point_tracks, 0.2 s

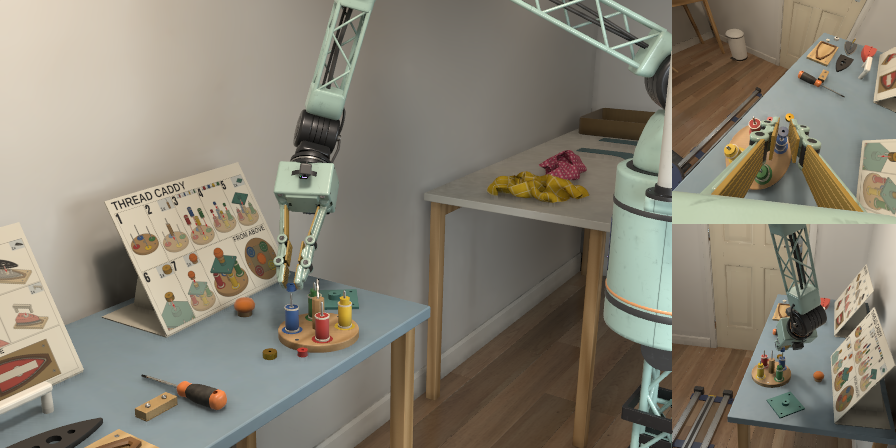R -88 102 1662, -13 89 -44, -98 -5 19, 19. Base. Camera 713, -1 -96 -29
0: (300.1, 220.7, 1.716)
1: (300.5, 274.8, 1.659)
2: (281.2, 273.6, 1.666)
base: (0.000, 0.000, 0.000)

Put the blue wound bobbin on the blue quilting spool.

0: (299.8, 221.5, 1.716)
1: (299.0, 275.7, 1.660)
2: (282.2, 274.6, 1.666)
